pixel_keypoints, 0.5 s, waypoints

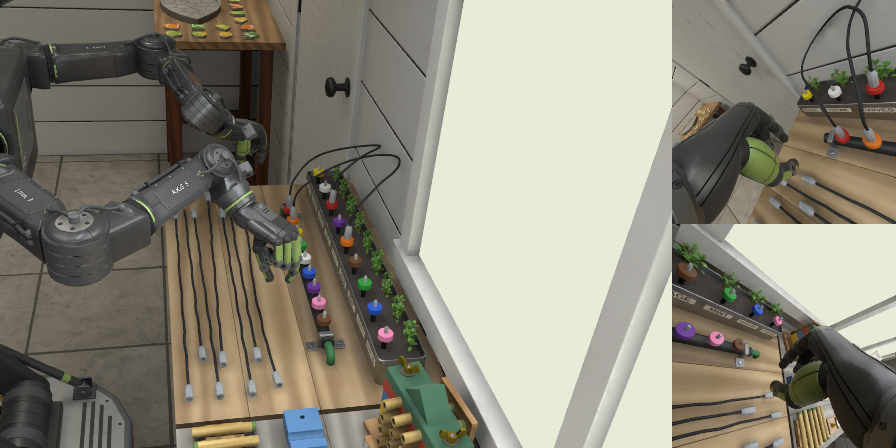R -100 91 1330, 3 96 29, 96 5 -26, 10, tips 15 29 124, 15 65 125, 6 44 75, -10 40 66, -21 40 59. L -183 -134 1685, 5 74 67, -56 58 -59, 15, tips 16 -26 124, 15 -69 126, 6 -44 73, -10 -41 63, -22 -39 57. Base. Camera 936, 9 -85 -53

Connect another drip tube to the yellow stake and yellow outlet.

R441523509433627473454626479t500499500i500501500m500500500r500500500l500500499 L414374494403419512417412507t500500500i500500500m500500501r500500503l501500502 B500500500
